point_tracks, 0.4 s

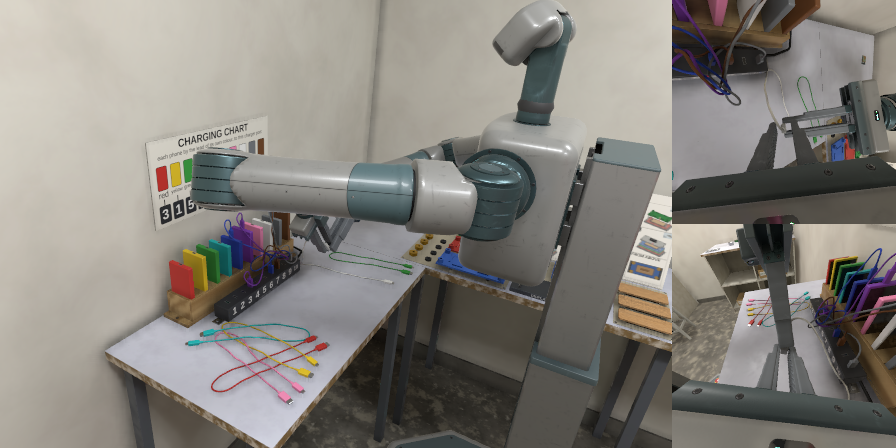R -16 65 1314, -44 79 -43, -76 -7 65, 15. L -32 55 1292, 24 56 79, 44 -79 43, 26. Base. Camera 733, 6 -91 -41
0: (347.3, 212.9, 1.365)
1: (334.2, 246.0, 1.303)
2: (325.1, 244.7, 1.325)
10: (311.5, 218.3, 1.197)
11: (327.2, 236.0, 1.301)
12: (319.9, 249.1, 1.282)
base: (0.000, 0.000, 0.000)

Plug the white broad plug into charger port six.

0: (347.3, 212.9, 1.365)
1: (332.3, 245.7, 1.307)
2: (327.0, 245.0, 1.321)
10: (311.6, 218.3, 1.197)
11: (325.2, 239.6, 1.296)
12: (322.0, 245.3, 1.288)
